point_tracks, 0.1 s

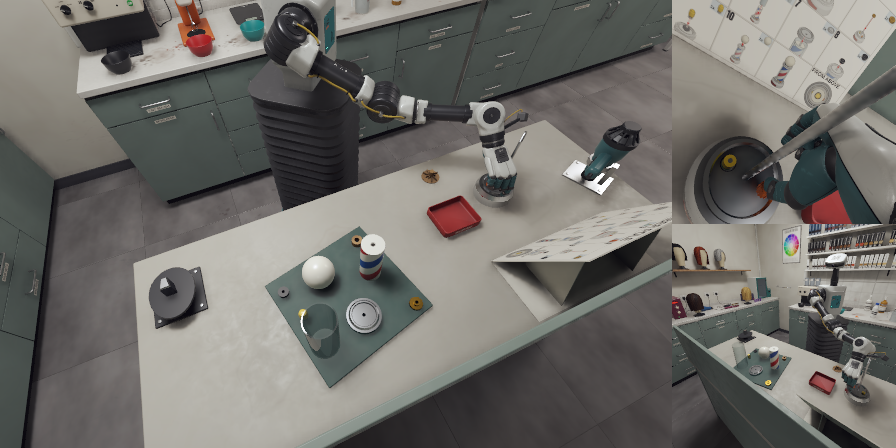R 501 -117 988, 14 60 79, 28 74 -61, 28, tips 16 18 124, 15 77 125, 7 44 74, -10 41 65, -22 39 59. Base. Camera 841, -4 -57 -82
0: (507.9, 155.9, 0.893)
1: (492.0, 180.3, 1.002)
2: (501.0, 190.6, 0.974)
3: (0.016, 0.018, 0.124)
4: (0.015, 0.077, 0.125)
5: (0.007, 0.044, 0.074)
6: (-0.010, 0.041, 0.065)
7: (-0.022, 0.039, 0.059)
base: (0.000, 0.000, 0.000)

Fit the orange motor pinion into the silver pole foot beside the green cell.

0: (504.6, 159.7, 0.907)
1: (489.0, 183.4, 1.017)
2: (497.9, 193.8, 0.988)
3: (0.016, 0.017, 0.124)
5: (0.007, 0.044, 0.073)
